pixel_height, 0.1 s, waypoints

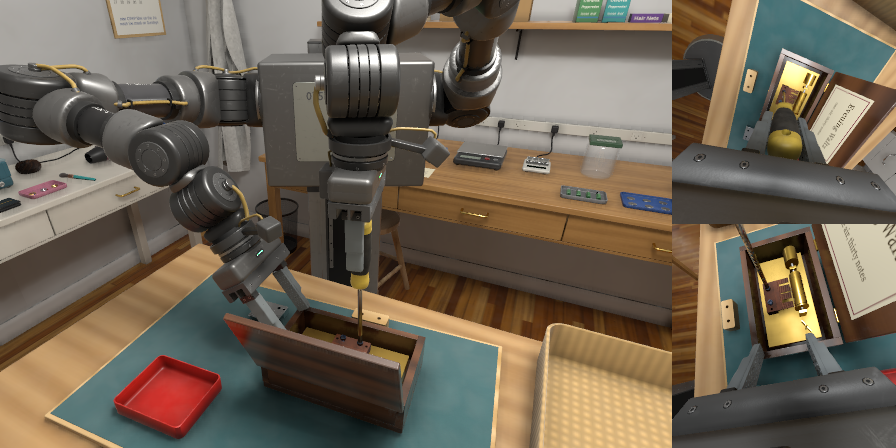R -71 406 478, 53 82 -21, -37 0 -93, 59. L 26 277 449, 1 100 0, -25 0 -97, 33. Camera 488, 0 47 88, 100 1 0

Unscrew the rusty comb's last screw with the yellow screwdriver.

R290317077500500501501 L359254208500413500468
